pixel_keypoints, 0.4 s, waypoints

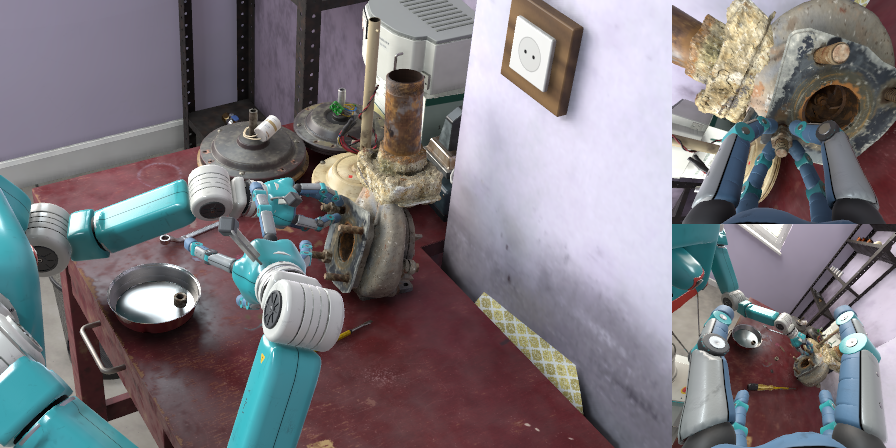R -105 27 1370, -33 -33 89, 93 3 36, 126, tips 0 -73 123, 72 0 123, 0 72 123, -72 0 123. L -8 -23 1873, 90 12 41, 22 68 -69, 21, tips 0 17 123, 18 0 125, 0 -17 124, -15 0 123. Camera 1227, 5 -80 -60

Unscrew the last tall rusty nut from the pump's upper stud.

R441585500 L428463500492501507497452492t500507499i509500498m500491499r491500500
